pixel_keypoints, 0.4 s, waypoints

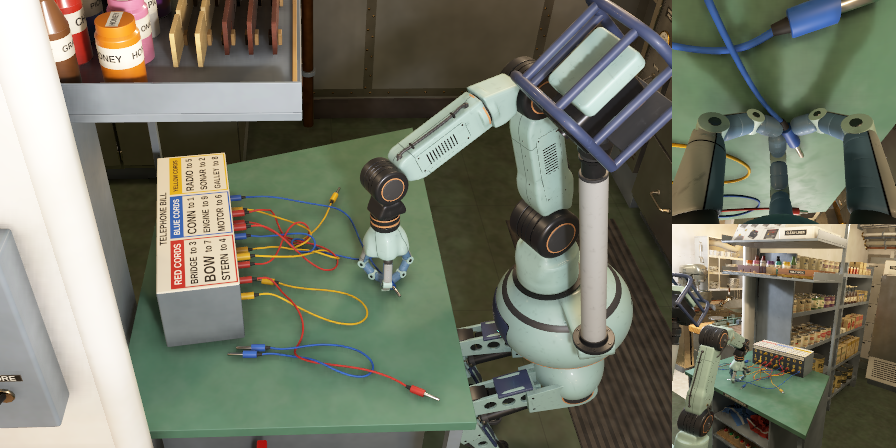R 107 126 1564, 6 83 56, 89 21 -40, 7, tips 0 -10 129, 11 10 132, -10 -2 129. Base. Camera 1112, 2 -76 -65

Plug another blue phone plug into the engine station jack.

R547514497545582497553585498t500509495i482486485m516499490 B500500500
